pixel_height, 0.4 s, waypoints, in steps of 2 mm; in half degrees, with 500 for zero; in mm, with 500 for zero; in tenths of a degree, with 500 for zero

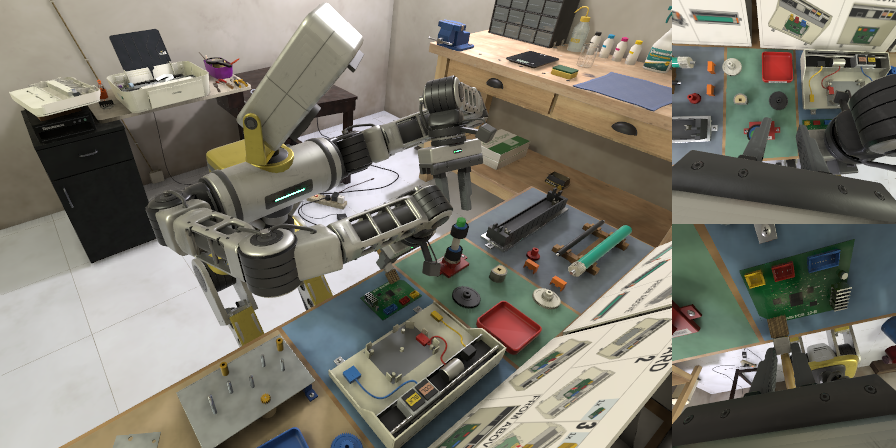R 117 607 645, -24 91 33, -80 0 -59, 21. L 237 465 646, 18 88 -43, -92 0 -39, 36. Base. Camera 1503, 1 62 78, 100 -1 0

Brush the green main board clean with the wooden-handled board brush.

R393266446500500500479 L455206519 B500500500
